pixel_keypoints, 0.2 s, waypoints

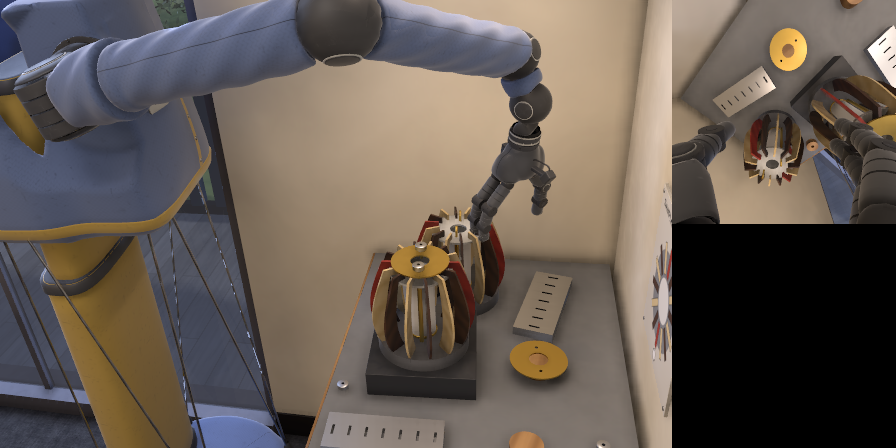R 359 -14 1426, 0 79 61, -88 30 -38, 130, tips 0 -77 177, 15 76 178, -15 75 178. Base. Camera 1071, -10 -86 -51

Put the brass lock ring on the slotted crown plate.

R694434471713494468661529467t500500499i500499500m500501500 B500500500
